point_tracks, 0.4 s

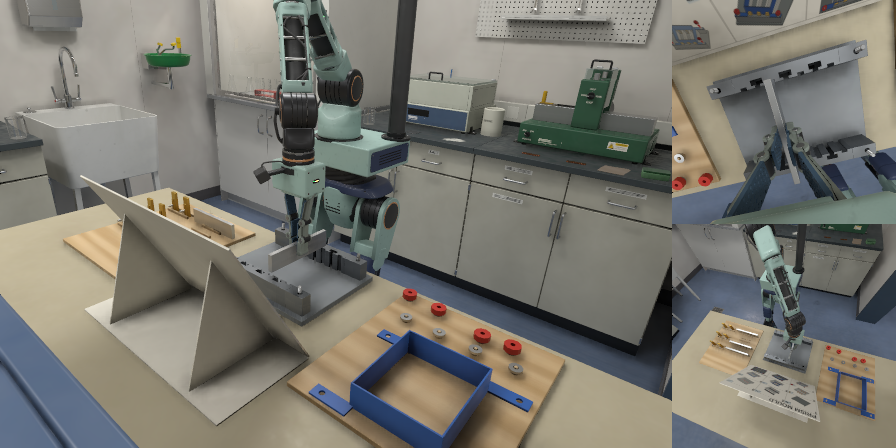R -80 43 962, -3 92 40, -77 -28 58, 9. Base. Camera 521, 3 -92 -40
0: (297.5, 189.9, 0.914)
1: (302.6, 245.1, 0.953)
2: (292.7, 240.9, 0.970)
base: (0.000, 0.000, 0.000)

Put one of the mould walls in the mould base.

0: (297.0, 193.4, 0.918)
1: (300.7, 247.6, 0.960)
2: (294.1, 244.8, 0.971)
